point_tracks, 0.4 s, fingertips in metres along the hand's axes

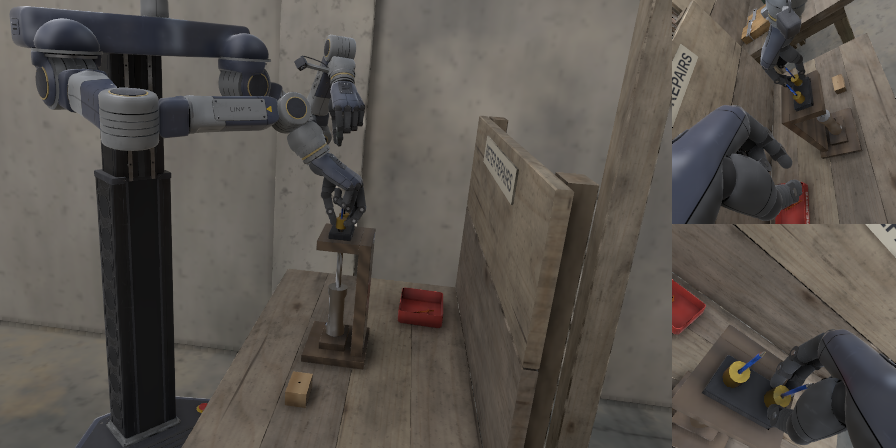R 11 -11 1145, -6 95 30, 99 10 -11, 13, tips 14 33 124, 23 61 125, 6 60 125, -10 41 57, -22 41 52. L 5 -205 1353, -7 95 30, -21 -31 93, 6, tips 15 -32 124, 15 -61 125, 6 -44 74, -9 -40 66, -22 -39 59. Base. Camera 642, 6 -95 -30
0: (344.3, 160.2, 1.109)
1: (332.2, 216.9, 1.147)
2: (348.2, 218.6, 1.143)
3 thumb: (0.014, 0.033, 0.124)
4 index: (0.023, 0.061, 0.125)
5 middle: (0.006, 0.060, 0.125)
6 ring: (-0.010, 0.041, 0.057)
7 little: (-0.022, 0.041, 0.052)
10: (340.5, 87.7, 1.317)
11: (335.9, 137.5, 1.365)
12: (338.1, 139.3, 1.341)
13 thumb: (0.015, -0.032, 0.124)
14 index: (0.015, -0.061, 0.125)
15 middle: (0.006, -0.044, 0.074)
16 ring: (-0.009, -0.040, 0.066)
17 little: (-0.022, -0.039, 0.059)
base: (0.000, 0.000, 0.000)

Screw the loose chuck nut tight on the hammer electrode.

0: (345.5, 160.0, 1.109)
1: (338.9, 216.3, 1.153)
2: (344.3, 219.0, 1.137)
3 thumb: (0.017, 0.048, 0.119)
4 index: (0.022, 0.054, 0.123)
5 middle: (0.006, 0.054, 0.122)
6 ring: (-0.010, 0.042, 0.057)
7 little: (-0.021, 0.042, 0.051)
10: (340.5, 87.7, 1.317)
11: (335.9, 137.5, 1.365)
12: (338.2, 139.2, 1.341)
13 thumb: (0.015, -0.033, 0.124)
17 little: (-0.021, -0.039, 0.060)
